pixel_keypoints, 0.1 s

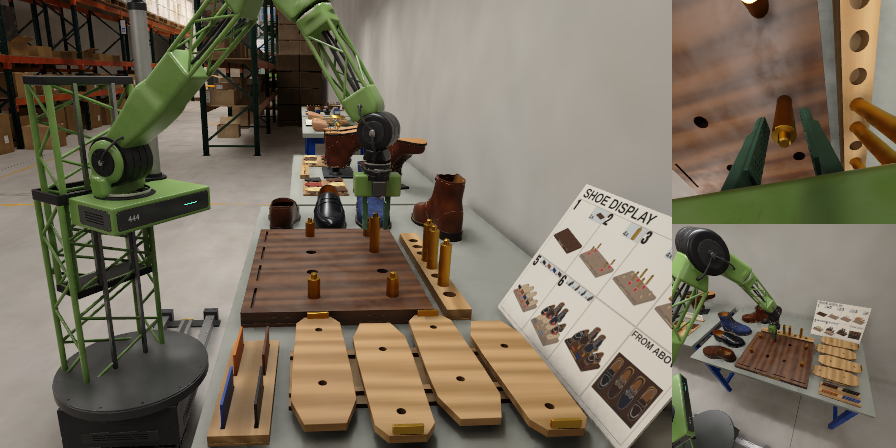R 97 11 1250, -2 96 29, 100 -1 7, 40. Base. Camera 467, 1 -96 -29

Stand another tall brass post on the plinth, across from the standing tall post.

R540430498526500498549500498 B500500500
